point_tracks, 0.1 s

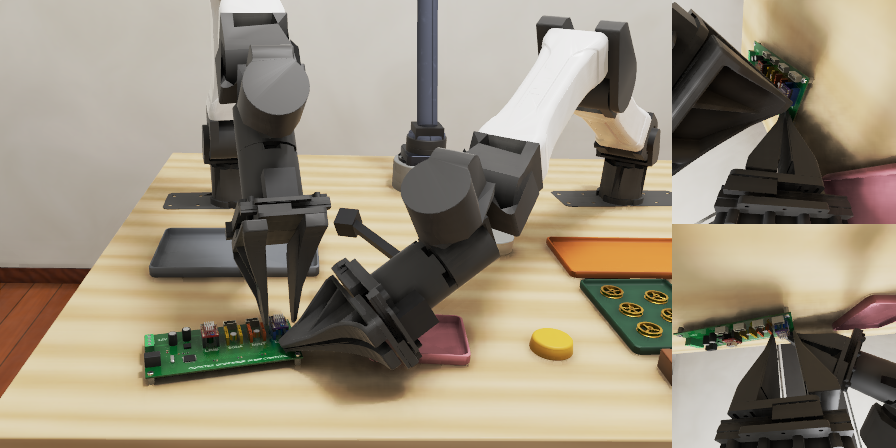R -55 84 657, 14 96 -25, 96 -7 26, 24. L -41 107 638, -80 59 -8, 49 73 47, 2. Camera 361, 2 -92 -38
0: (263.4, 192.3, 0.688)
1: (254.9, 313.0, 0.651)
2: (300.3, 308.1, 0.663)
10: (393.2, 261.2, 0.648)
11: (296.8, 345.5, 0.643)
12: (284.7, 330.2, 0.633)

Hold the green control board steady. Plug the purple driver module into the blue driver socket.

0: (263.5, 191.4, 0.686)
1: (256.1, 312.2, 0.650)
2: (299.4, 307.5, 0.661)
10: (393.0, 261.3, 0.648)
11: (296.5, 345.6, 0.643)
12: (284.1, 330.0, 0.633)
